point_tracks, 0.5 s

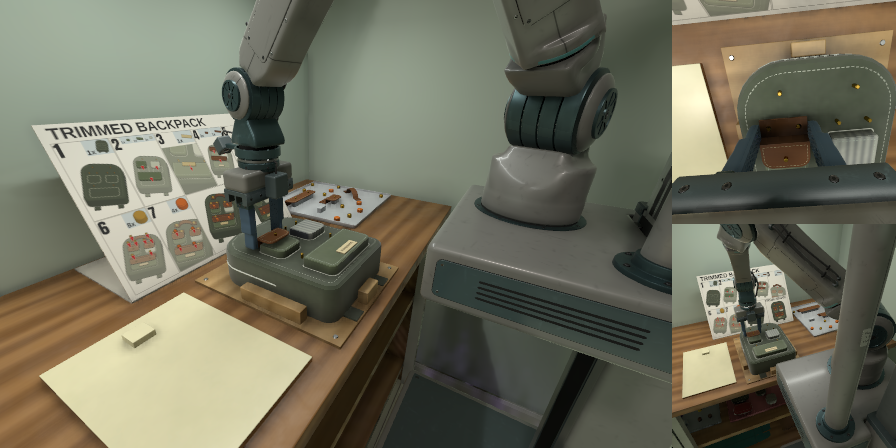R -125 18 530, -3 91 41, 50 -34 80, 53. Base. Camera 324, 3 -92 -40
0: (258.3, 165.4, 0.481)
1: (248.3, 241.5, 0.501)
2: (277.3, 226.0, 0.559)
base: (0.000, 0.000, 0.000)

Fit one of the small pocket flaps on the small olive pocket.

0: (258.5, 169.3, 0.483)
1: (250.8, 243.7, 0.507)
2: (275.3, 230.4, 0.557)
